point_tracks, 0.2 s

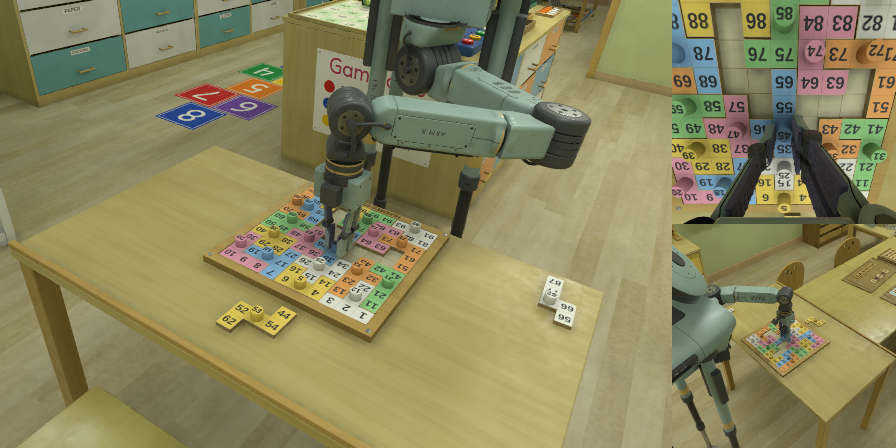R 2 32 964, -8 82 57, 85 35 -39, 19. Base. Camera 603, 8 -82 -56
0: (341.6, 183.2, 0.896)
1: (327.0, 236.6, 0.972)
2: (345.3, 244.3, 0.957)
base: (0.000, 0.000, 0.000)

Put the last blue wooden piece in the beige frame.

0: (341.5, 183.5, 0.897)
1: (328.7, 237.7, 0.971)
2: (343.4, 243.9, 0.959)
